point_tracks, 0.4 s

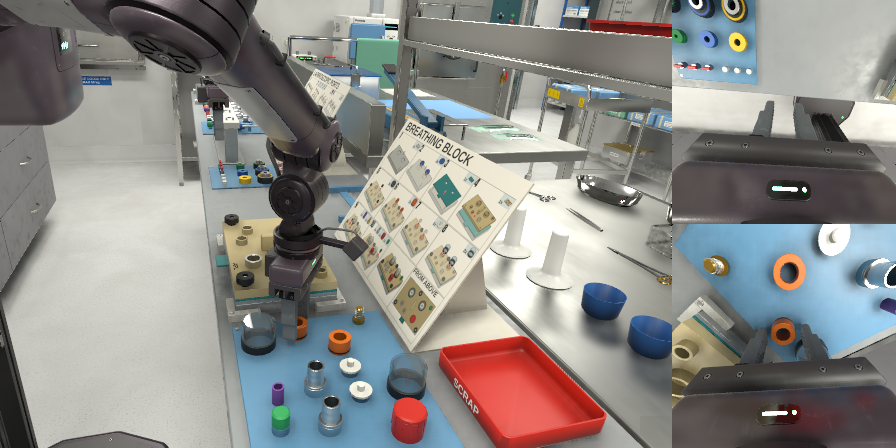R -61 148 752, -5 91 40, -25 38 -89, 47. L -288 -222 1210, -5 91 40, 28 40 -87, 27. Base. Camera 1321, 6 -91 -40
0: (296.8, 249.9, 0.704)
1: (301.7, 308.3, 0.782)
2: (287.6, 332.7, 0.722)
10: (215.5, 82.2, 1.161)
11: (218.5, 134.8, 1.189)
12: (217.1, 130.2, 1.230)
base: (0.000, 0.000, 0.000)

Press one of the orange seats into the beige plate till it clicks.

0: (297.2, 249.2, 0.704)
1: (298.0, 314.6, 0.764)
2: (292.3, 324.4, 0.740)
10: (215.6, 82.2, 1.161)
11: (218.6, 134.8, 1.189)
12: (217.2, 130.2, 1.230)
